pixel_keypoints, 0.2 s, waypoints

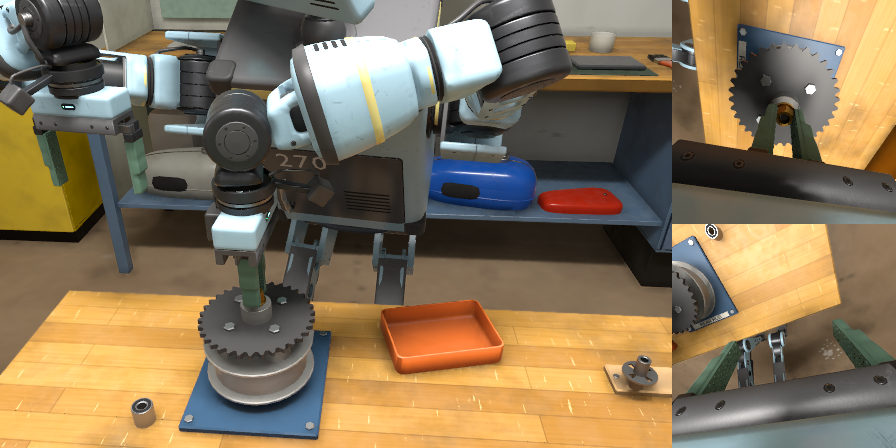R -316 -60 754, 1 87 49, -97 -10 20, 110. L -100 82 696, 1 87 50, -12 50 -86, 18. Base. Camera 1344, 0 -87 -49

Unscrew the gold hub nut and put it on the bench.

R243299501 L410469500412616492424580507 B500500500
